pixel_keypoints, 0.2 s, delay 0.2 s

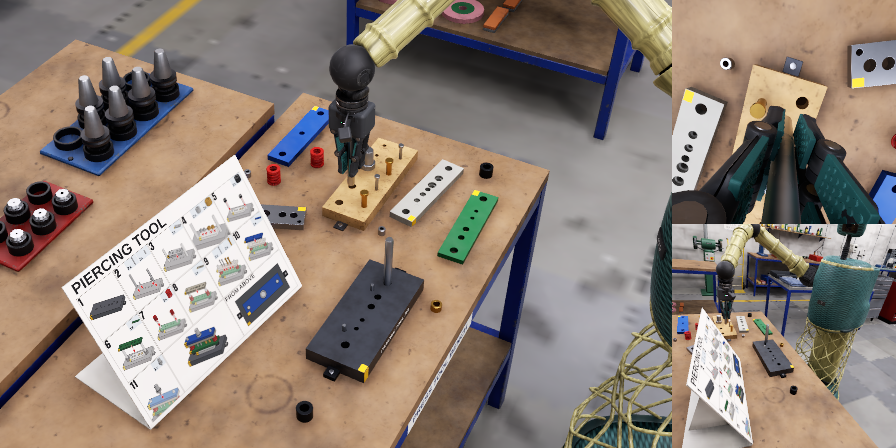R 32 -127 1966, 1 73 68, -88 -32 35, 12. Base. Camera 1387, 0 -73 -68

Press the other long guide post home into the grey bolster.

R513379446517453449508449447 B500500500
